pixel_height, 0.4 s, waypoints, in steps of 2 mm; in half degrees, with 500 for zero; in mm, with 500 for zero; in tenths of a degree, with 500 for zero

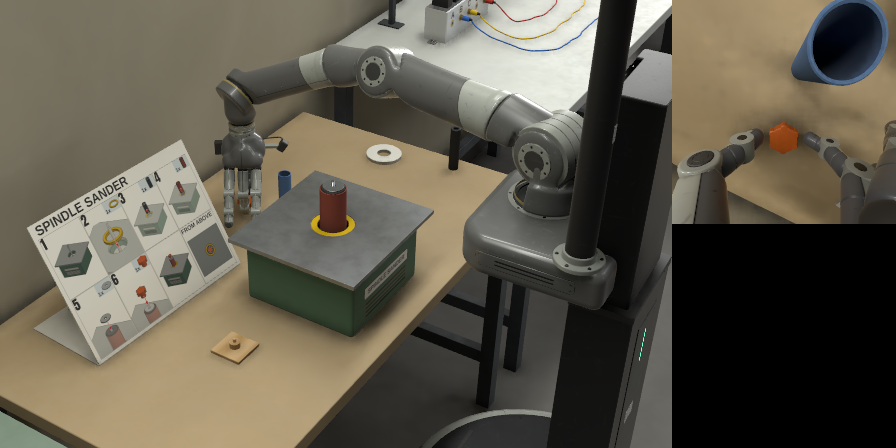R -208 1363 2150, 1 100 1, -1 1 -100, 52, tips 0 -39 176, 30 125 157, 0 37 178, -30 124 157. Base. Camera 2119, 0 56 83, 100 0 0

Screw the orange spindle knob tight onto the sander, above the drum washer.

R246197376500500500492t500504500i500500500m500495500r500500500 B500500500
